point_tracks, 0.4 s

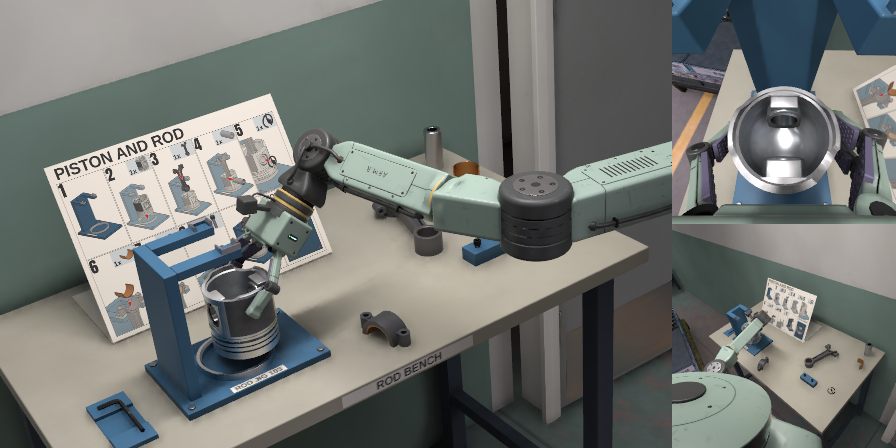R -150 107 1619, -53 85 1, -53 -35 77, 102. Base. Camera 1711, -11 -88 -47
0: (277.3, 227.0, 1.617)
1: (253.9, 311.9, 1.572)
2: (215.9, 279.4, 1.666)
base: (0.000, 0.000, 0.000)

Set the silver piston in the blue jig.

0: (267.0, 231.1, 1.608)
1: (240.7, 314.7, 1.566)
2: (207.2, 285.0, 1.651)
